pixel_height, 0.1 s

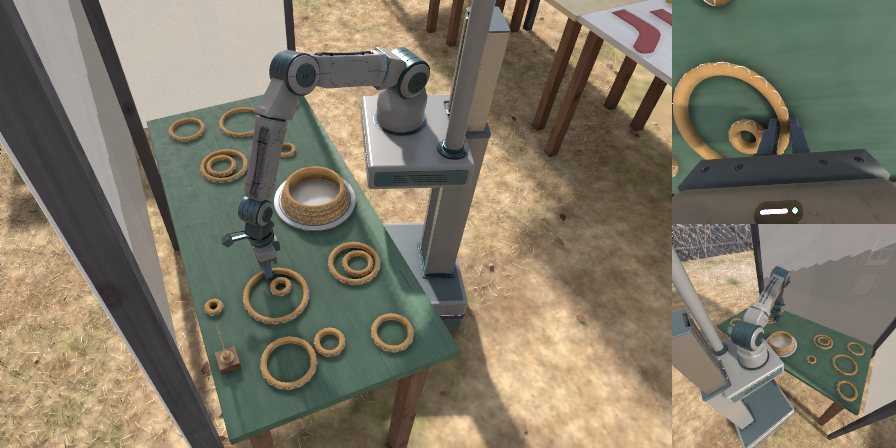R -199 1192 883, 4 99 -11, -37 12 92, 16. Base. Camera 1207, 0 75 66, 100 0 0

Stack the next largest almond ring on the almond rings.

R266269019500500500496 B500500500
